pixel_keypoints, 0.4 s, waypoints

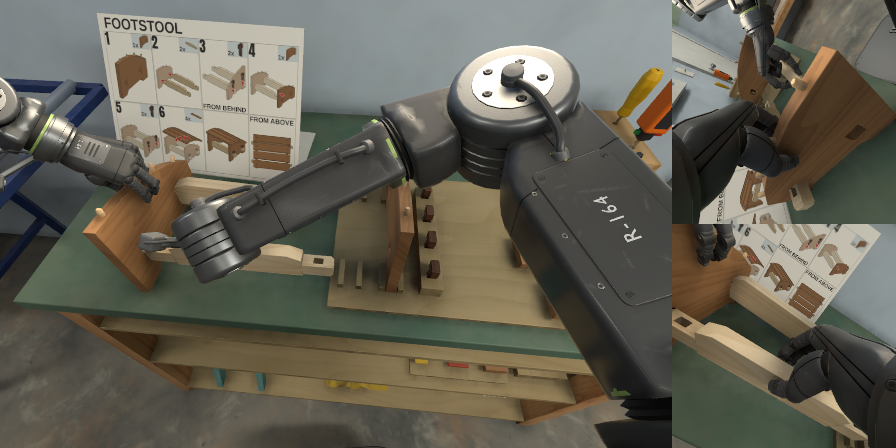R -160 40 531, -22 58 78, 11 -78 62, 17, tips 13 23 104, 21 53 105, 6 53 105, -8 35 47, -18 35 42. L -316 -49 536, 4 40 92, -99 -9 8, 13, tips 12 -25 104, 19 -50 106, 5 -50 105, -9 -36 47, -18 -36 42. Base. Head -4 51. Camera 1273, 0 -62 -79

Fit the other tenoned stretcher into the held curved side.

R396464500396543509400527492t502517494i498492497m499490496r500499501l500500500 L252389506299455504311456505t501480493i498513495m500510495r501501501l500500500 B500500500 E503500
